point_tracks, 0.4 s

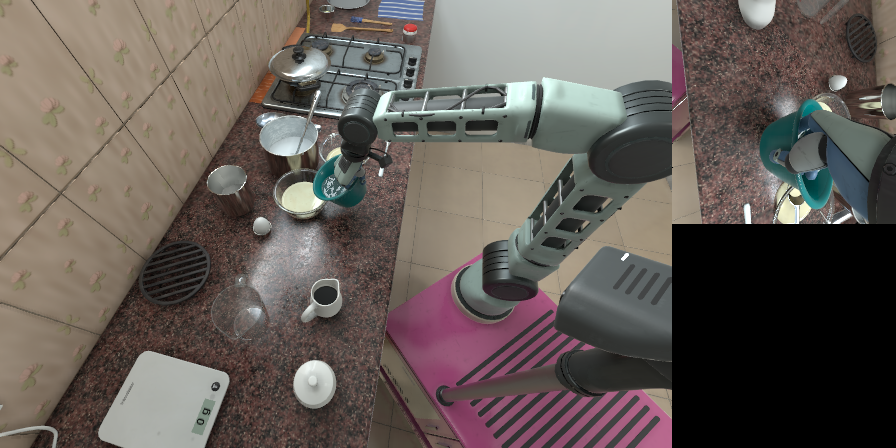R 63 -111 771, 46 11 88, -75 58 32, 0, tips 18 39 103, 18 52 103, 4 40 93, -8 32 84, -15 29 72. Camera 742, -1 -53 -85
0: (338.3, 166.9, 0.666)
1: (362.5, 177.4, 0.768)
2: (356.5, 182.2, 0.775)
3: (0.018, 0.039, 0.103)
4: (0.018, 0.052, 0.103)
5: (0.004, 0.040, 0.093)
6: (-0.008, 0.032, 0.084)
7: (-0.015, 0.029, 0.072)

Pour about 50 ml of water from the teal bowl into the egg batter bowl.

0: (336.6, 166.5, 0.666)
1: (361.6, 177.1, 0.768)
2: (355.6, 182.0, 0.774)
3: (0.008, 0.068, 0.084)
4: (0.017, 0.039, 0.098)
5: (0.005, 0.032, 0.086)
6: (-0.008, 0.031, 0.083)
